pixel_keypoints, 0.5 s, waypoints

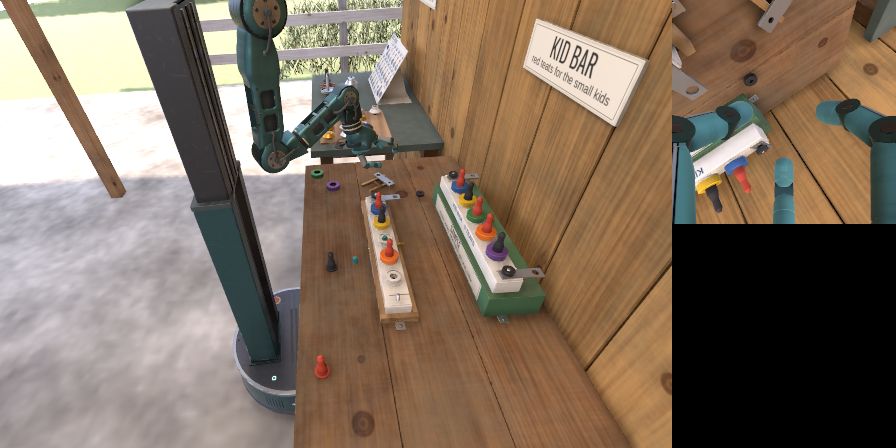R 157 -231 1155, 70 29 65, 44 -89 -9, 62, tips 0 -39 152, 34 20 153, -34 20 152. Base. Camera 747, -5 -77 -64

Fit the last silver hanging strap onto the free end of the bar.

R533352531551400515545372563i500500500m500500500 B500500500
